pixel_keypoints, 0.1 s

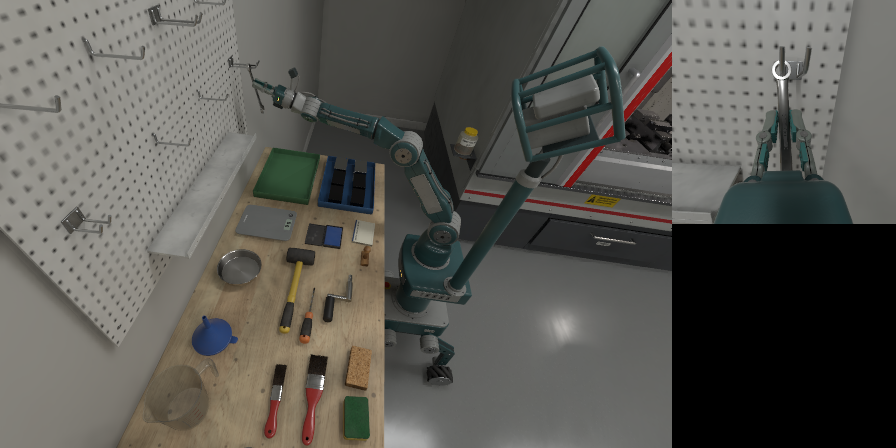R -266 -473 1050, -90 -34 -26, 11 -77 63, 12. Base. Camera 1857, 10 -69 -72

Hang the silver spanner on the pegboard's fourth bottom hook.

R451317507417292504419287498 B500500500
